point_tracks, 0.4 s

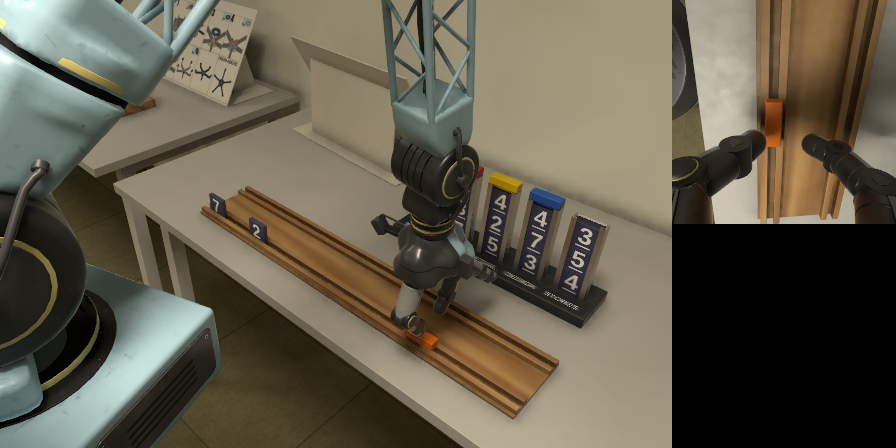R 145 140 873, 8 77 63, 69 -50 52, 34, tips 0 -29 175, 30 125 157, 0 28 178, -30 122 159. Camera 678, 0 -83 -56
0: (430.2, 256.4, 0.798)
1: (417.5, 323.2, 0.859)
2: (438.5, 303.1, 0.887)
3: (0.000, -0.029, 0.175)
4: (0.030, 0.125, 0.157)
5: (0.000, 0.028, 0.178)
6: (-0.030, 0.122, 0.159)

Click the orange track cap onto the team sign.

0: (427.0, 259.7, 0.799)
1: (414.4, 326.2, 0.861)
2: (435.5, 306.0, 0.889)
3: (0.000, -0.030, 0.175)
4: (0.030, 0.125, 0.156)
6: (-0.030, 0.125, 0.156)
